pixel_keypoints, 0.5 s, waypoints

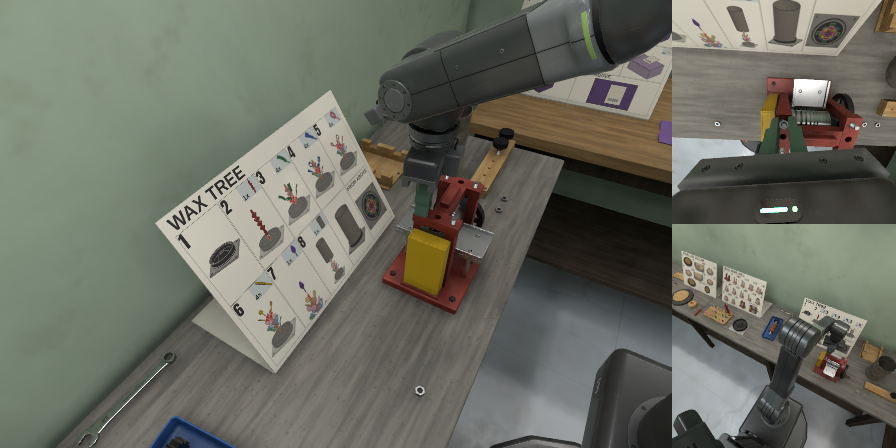R 141 -30 665, 5 72 69, 41 -65 64, 12. Camera 626, -5 -72 -69

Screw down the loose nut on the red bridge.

R594374499583484491588456508
